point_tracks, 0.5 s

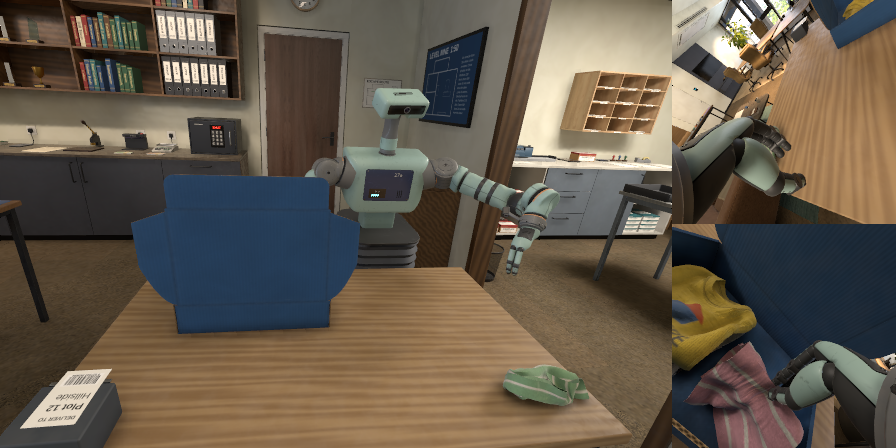R -329 117 958, -5 93 35, 13 36 -92, 0, tips 12 29 105, 18 40 105, 2 40 106. L 484 119 878, -5 94 35, 61 -25 76, 34, tips 13 -16 105, 18 -63 105, 4 -63 105. Base. Camera 566, 5 -94 -35
0: (221.8, 224.7, 0.916)
1: (225.5, 260.7, 0.968)
2: (224.2, 263.8, 0.949)
3: (0.012, 0.029, 0.105)
4: (0.018, 0.040, 0.105)
5: (0.002, 0.040, 0.106)
10: (523.0, 225.5, 0.837)
11: (513.8, 263.1, 0.899)
12: (510.1, 270.1, 0.858)
13: (0.013, -0.016, 0.105)
14: (0.018, -0.063, 0.105)
15: (0.004, -0.063, 0.105)
base: (0.000, 0.000, 0.000)

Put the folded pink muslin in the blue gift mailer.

0: (219.9, 236.9, 0.888)
1: (223.8, 272.5, 0.943)
2: (222.5, 276.1, 0.925)
3: (0.015, 0.053, 0.095)
4: (0.016, 0.025, 0.097)
5: (0.004, 0.032, 0.101)
10: (523.0, 225.4, 0.837)
11: (513.8, 263.1, 0.899)
12: (510.0, 270.0, 0.858)
